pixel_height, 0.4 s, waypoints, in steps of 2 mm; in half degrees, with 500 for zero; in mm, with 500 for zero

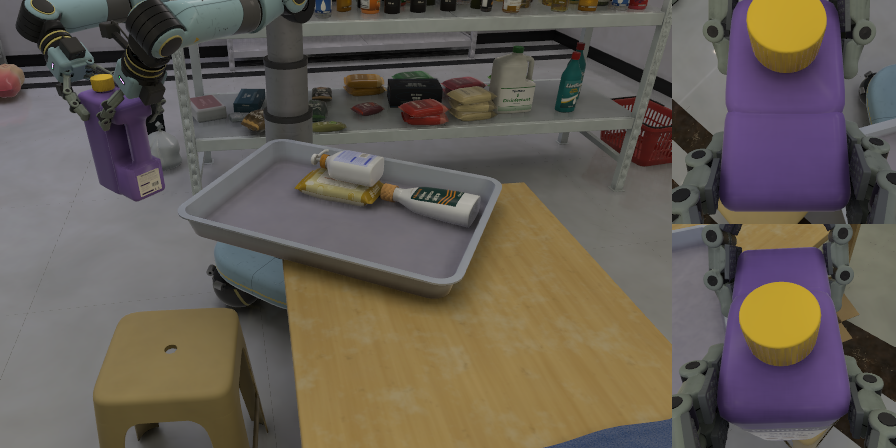R -428 378 1021, 63 59 -51, -64 1 -77, 73. L -380 380 981, -47 78 41, 66 1 75, 72. Camera 1311, 0 52 85, 100 0 0

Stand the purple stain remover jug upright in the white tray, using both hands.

R115109465497498497491 L135118464498498497490
